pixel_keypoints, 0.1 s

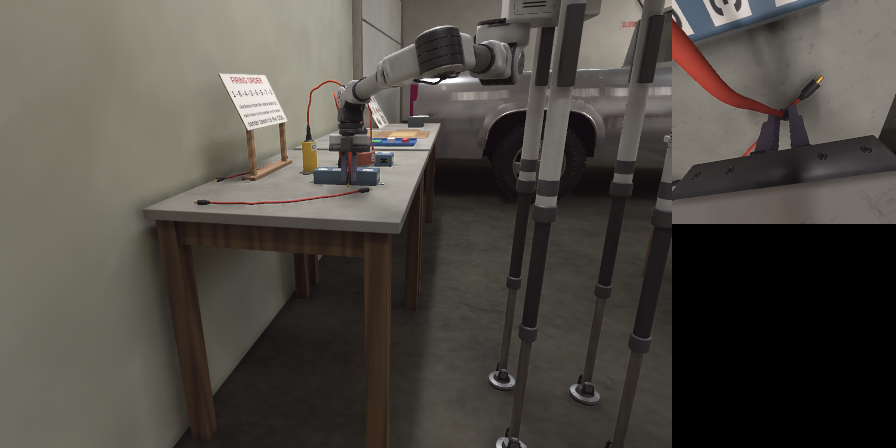R 38 -137 1242, -1 98 18, 96 6 -26, 14. Base. Camera 1102, -3 -95 -31

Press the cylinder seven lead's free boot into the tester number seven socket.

R505352500503413511510414513 B500500500
